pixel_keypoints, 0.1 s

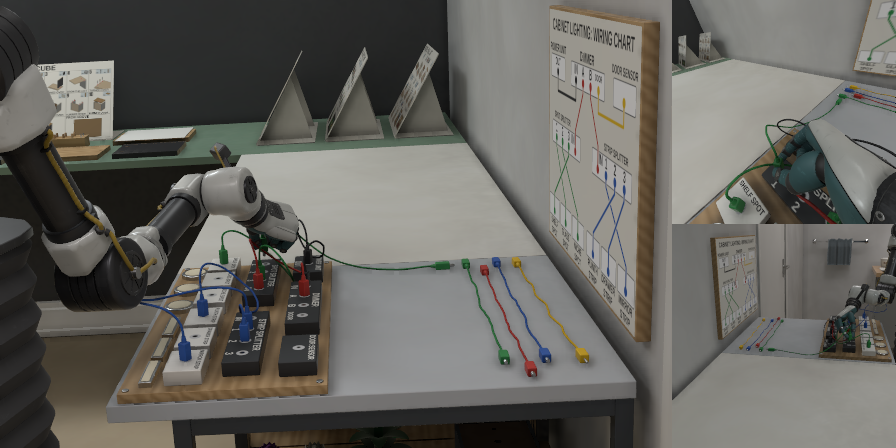R -127 33 1738, -26 58 77, 90 -16 41, 2, tips 15 35 124, 16 58 126, 7 45 63, -11 43 56, -22 42 51. Base. Camera 1363, -6 -97 -25

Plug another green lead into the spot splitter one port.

R442466500425526500433524499t500508498i501493498m500499502r500499501l501500501 B500500500
